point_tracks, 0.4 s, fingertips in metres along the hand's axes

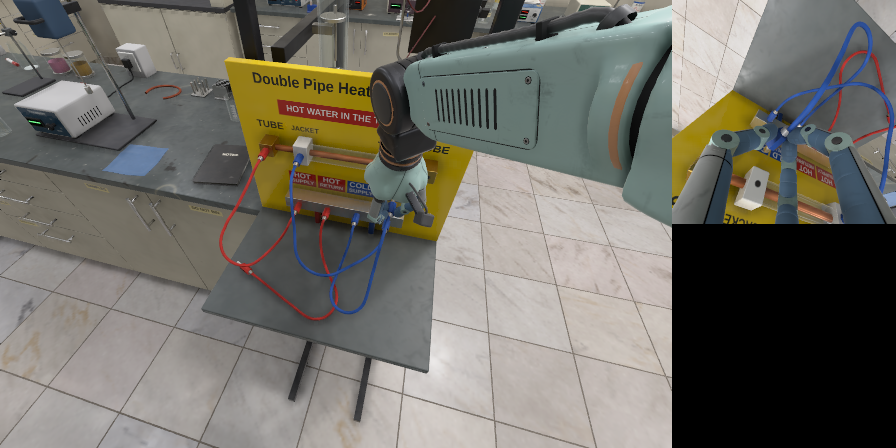R 98 -25 551, 5 47 88, -98 -14 14, 9, tips 0 -16 146, 9 8 143, -3 9 142. Base. Head 14 49. Camera 1544, 0 -66 -75
0: (396.1, 167.9, 0.446)
1: (395.8, 210.3, 0.549)
2: (379.9, 208.2, 0.553)
3 thumb: (0.000, -0.016, 0.146)
4 index: (0.009, 0.008, 0.143)
5 middle: (-0.003, 0.009, 0.142)
base: (0.000, 0.000, 0.000)
head: (0.249, 0.850)

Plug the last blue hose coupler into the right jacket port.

0: (388.2, 143.7, 0.461)
1: (389.2, 189.7, 0.565)
2: (373.3, 188.0, 0.568)
3 thumb: (0.000, 0.008, 0.132)
4 index: (-0.012, -0.007, 0.126)
5 middle: (0.015, -0.009, 0.125)
